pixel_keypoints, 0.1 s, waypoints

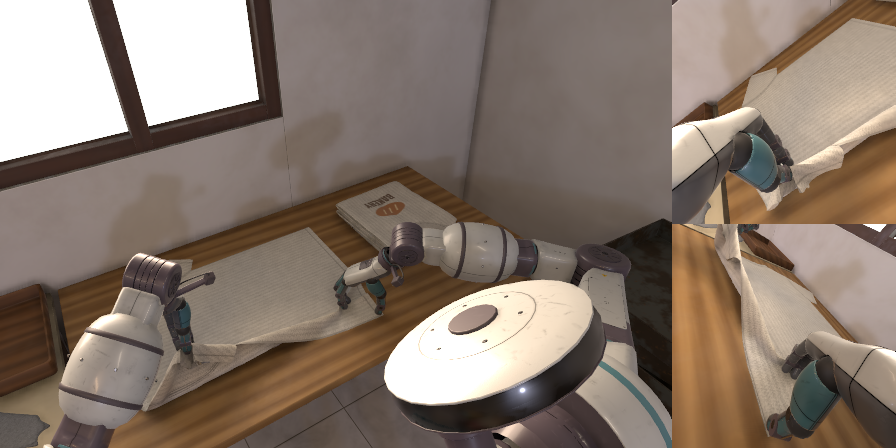R 70 224 1301, 5 81 58, -94 -15 29, 73, tips 22 10 152, 29 105 154, 6 103 153. L -339 268 1069, 16 92 36, 45 26 -85, 0, tips 20 -46 153, 30 -62 155, 7 -62 153. Base. Camera 962, -3 -81 -58

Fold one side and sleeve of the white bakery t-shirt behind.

R524571500539625501510616499t500509501i500500500m500503500 L335607499351680497349671503t506467485i498523489m500509495 B500500500
